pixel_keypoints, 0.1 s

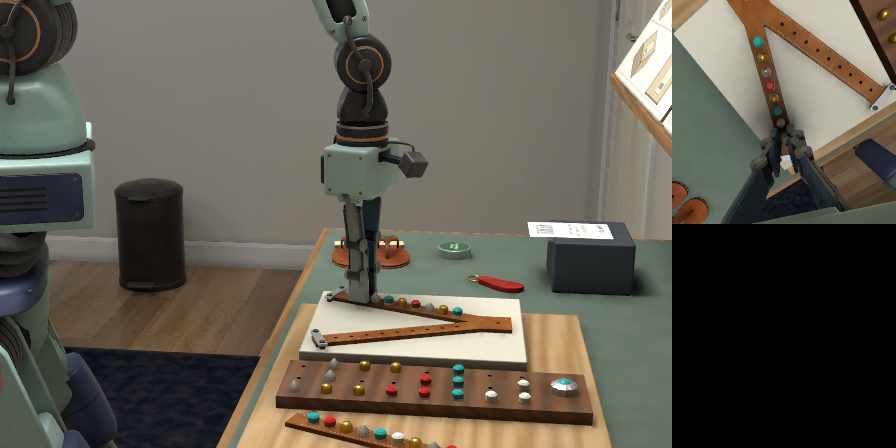R 34 76 1362, 1 96 27, -46 24 -85, 11. Base. Camera 498, 0 -96 -27

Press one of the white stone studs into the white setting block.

R525456501529589498521596505 B500500500
